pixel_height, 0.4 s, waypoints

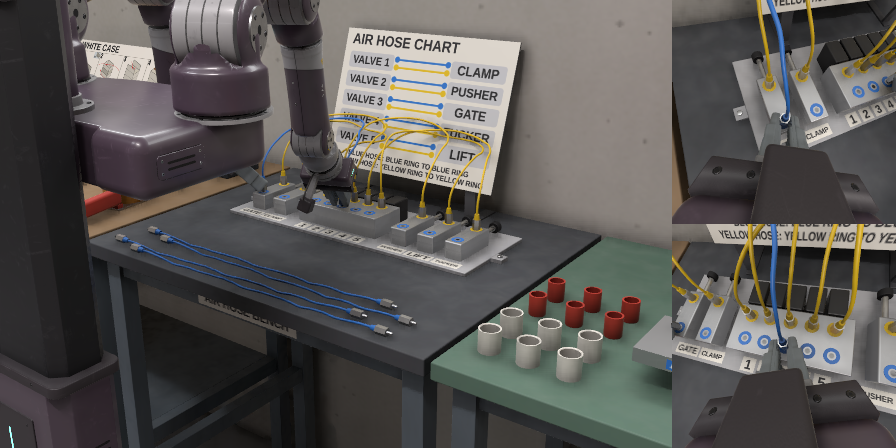R -3 549 1645, 21 71 67, 95 1 -31, 13. L -177 556 1780, 64 72 27, 38 0 -92, 13. Base. Camera 621, -1 34 94, 100 2 0

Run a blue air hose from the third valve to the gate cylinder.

R339197071500500500515 L256181065500500500515 B500500500
